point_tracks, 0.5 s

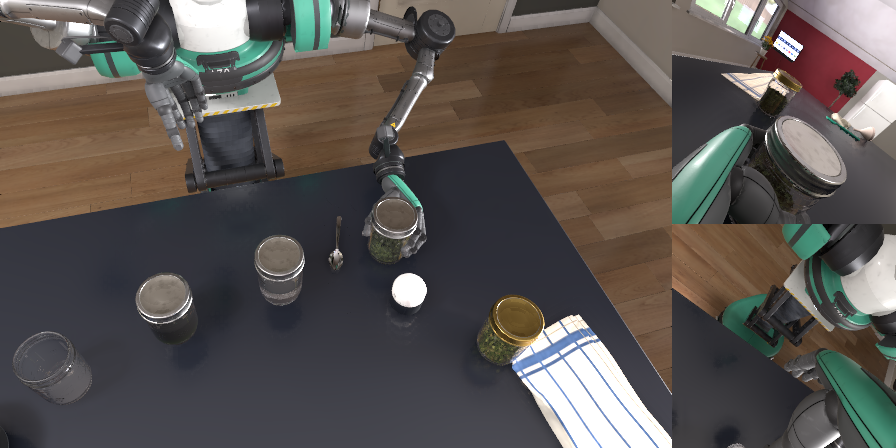R -258 -154 868, 21 85 49, -17 -46 87, 96, tips 15 -12 123, 21 106 124, 4 106 126, -12 107 121, -28 104 102. L 101 31 1016, -46 85 -26, -88 -40 25, 67, tips 16 -3 124, 21 -85 125, 4 -86 125, -12 -89 122, -27 -88 109. Camera 887, 6 -59 -80
0: (152.6, 58.4, 0.809)
1: (176.8, 141.9, 0.817)
2: (183.0, 120.7, 0.918)
3: (0.015, -0.012, 0.123)
4: (0.021, 0.106, 0.124)
5: (0.004, 0.106, 0.126)
6: (-0.012, 0.107, 0.121)
7: (-0.028, 0.104, 0.102)
10: (412.9, 187.5, 1.047)
11: (366.9, 229.6, 1.027)
12: (407.5, 247.9, 1.005)
13: (0.016, -0.003, 0.124)
14: (0.021, -0.085, 0.125)
15: (0.004, -0.086, 0.125)
16: (-0.012, -0.089, 0.122)
17: (-0.027, -0.088, 0.109)

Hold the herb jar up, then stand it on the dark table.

0: (152.6, 58.3, 0.810)
1: (176.7, 141.8, 0.817)
2: (183.0, 120.6, 0.918)
6: (-0.012, 0.107, 0.122)
7: (-0.028, 0.105, 0.102)
10: (412.8, 187.4, 1.048)
11: (363.5, 227.9, 1.029)
12: (410.7, 249.3, 1.004)
13: (0.015, 0.006, 0.124)
14: (0.021, -0.097, 0.125)
15: (0.004, -0.097, 0.125)
16: (-0.012, -0.098, 0.122)
17: (-0.027, -0.096, 0.106)
